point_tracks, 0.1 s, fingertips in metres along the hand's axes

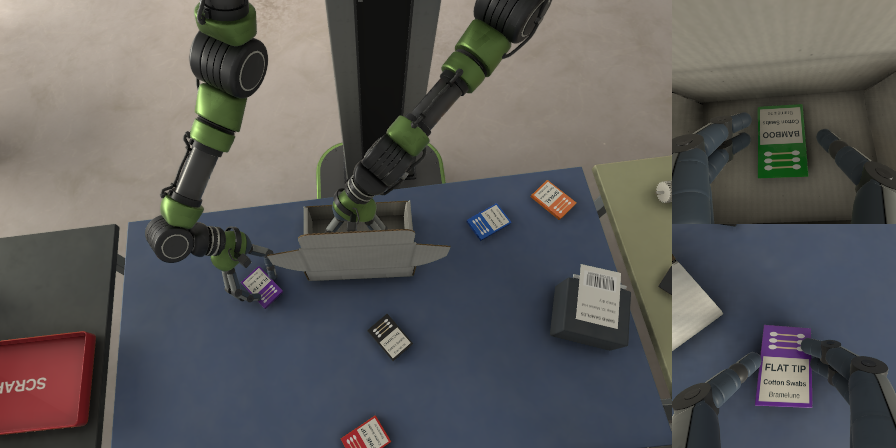R -164 133 1028, 48 70 54, -63 70 -35, 45, tips 0 -32 145, 12 25 146, -12 34 147. L 48 56 1032, 9 80 59, -98 -4 21, 67, tips 0 43 146, 12 -41 147, -12 -42 146. Base. Camera 1016, -8 -37 -92
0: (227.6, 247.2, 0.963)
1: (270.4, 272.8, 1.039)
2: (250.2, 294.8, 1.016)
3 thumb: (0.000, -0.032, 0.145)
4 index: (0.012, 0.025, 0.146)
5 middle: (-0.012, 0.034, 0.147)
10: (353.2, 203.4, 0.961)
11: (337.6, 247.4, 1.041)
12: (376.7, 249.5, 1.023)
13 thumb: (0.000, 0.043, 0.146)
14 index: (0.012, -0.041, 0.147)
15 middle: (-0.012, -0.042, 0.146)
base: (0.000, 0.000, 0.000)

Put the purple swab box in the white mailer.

0: (227.8, 229.6, 0.936)
1: (266.7, 259.5, 1.016)
2: (249.6, 275.5, 1.001)
3 thumb: (0.000, -0.027, 0.144)
4 index: (0.012, 0.026, 0.146)
5 middle: (-0.012, 0.024, 0.146)
10: (354.2, 184.6, 0.915)
11: (337.1, 232.4, 0.995)
12: (379.8, 234.0, 0.976)
13 thumb: (0.000, 0.047, 0.146)
14 index: (0.012, -0.045, 0.147)
15 middle: (-0.012, -0.045, 0.146)
